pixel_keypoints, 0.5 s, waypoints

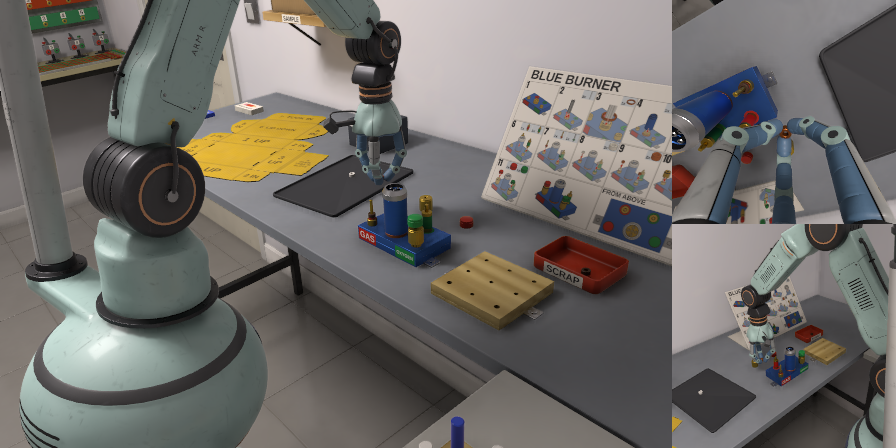R 85 -94 1119, 8 89 46, 23 -46 86, 9, tips 0 -10 147, 11 7 147, -13 7 146. Base. Camera 1404, -9 -88 -46

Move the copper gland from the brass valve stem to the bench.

R550353573552438574554432566t500505498i495496497m506496497 B500500500
